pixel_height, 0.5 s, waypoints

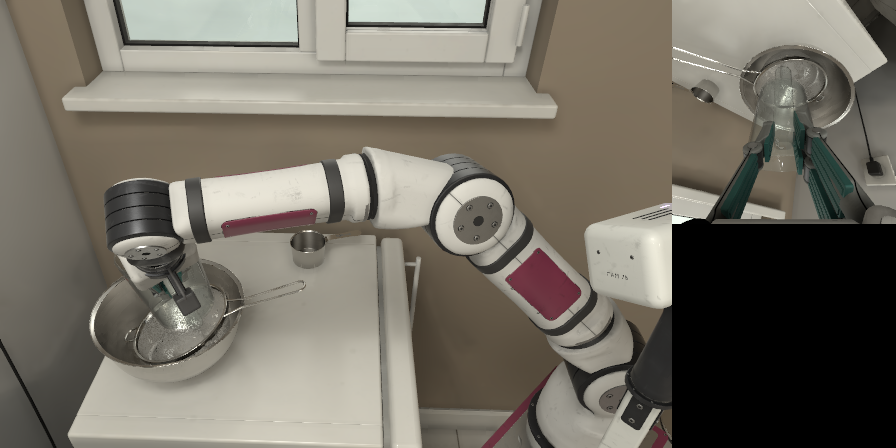R -240 525 566, -17 83 53, -82 18 -54, 21. Camera 791, 0 60 80, 100 0 0

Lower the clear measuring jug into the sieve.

R176302213501500503479
